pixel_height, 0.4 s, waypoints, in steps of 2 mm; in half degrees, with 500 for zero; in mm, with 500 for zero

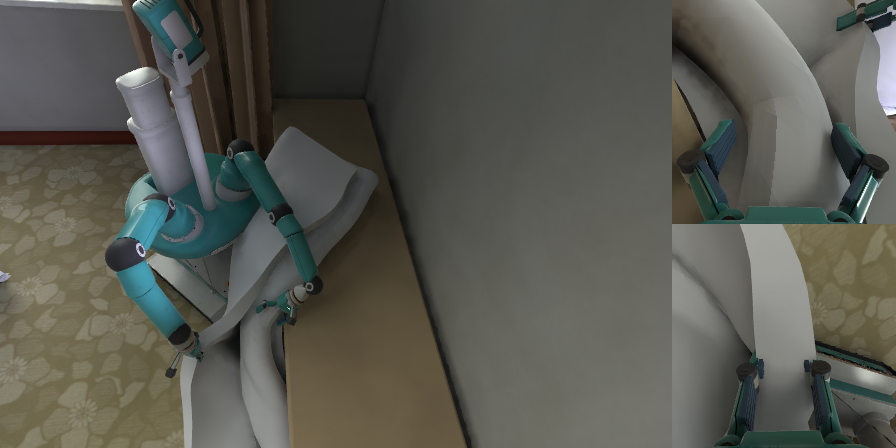R -354 1359 389, 1 100 0, -97 1 26, 31. L -113 1336 533, -69 66 -29, -72 -68 18, 96. Camera 1841, 9 80 59, 99 -11 0

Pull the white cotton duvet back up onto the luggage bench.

R190352246500500501491 L256316237519500495500
